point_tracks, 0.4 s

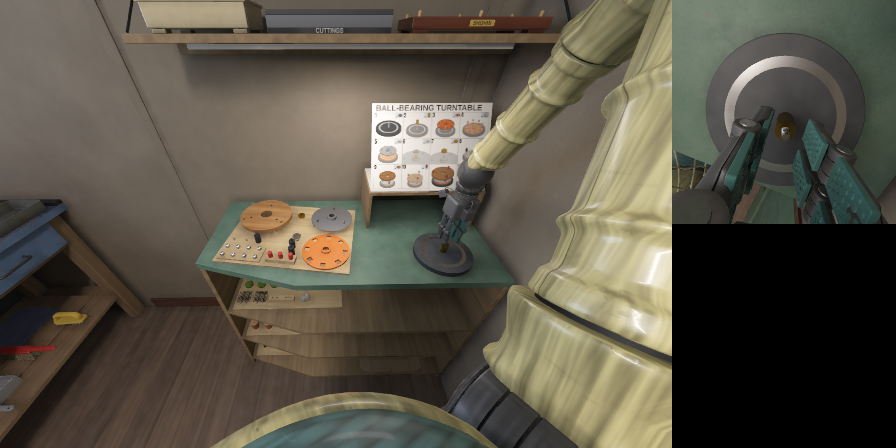R 378 37 776, -1 78 63, 99 -10 13, 30. Camera 614, 0 -78 -63
0: (460.3, 204.4, 0.701)
1: (441.0, 234.8, 0.773)
2: (454.7, 233.2, 0.780)

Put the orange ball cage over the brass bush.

0: (447.3, 199.3, 0.691)
1: (428.0, 230.7, 0.762)
2: (443.9, 228.9, 0.770)
